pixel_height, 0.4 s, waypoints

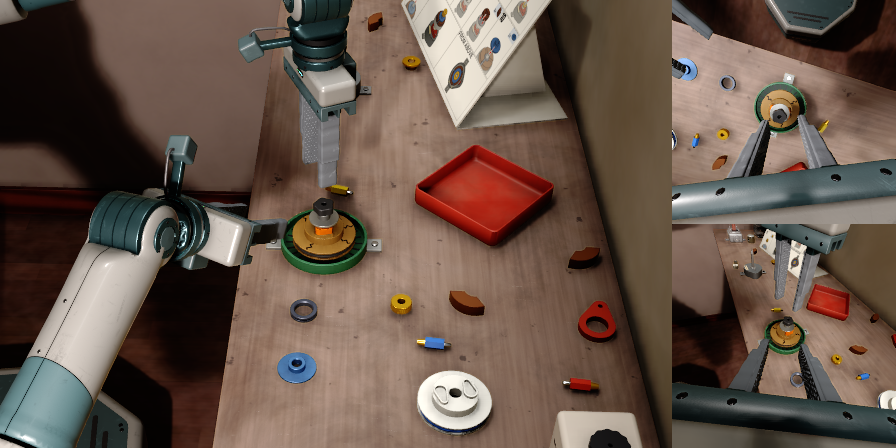R -92 796 916, 40 57 72, 87 0 -49, 46. L -19 813 1050, 0 100 0, -39 0 92, 44. Base. Camera 951, 0 66 75, 100 0 0

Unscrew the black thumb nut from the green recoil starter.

R257220155500500500500 L319169132500606500500 B500500500
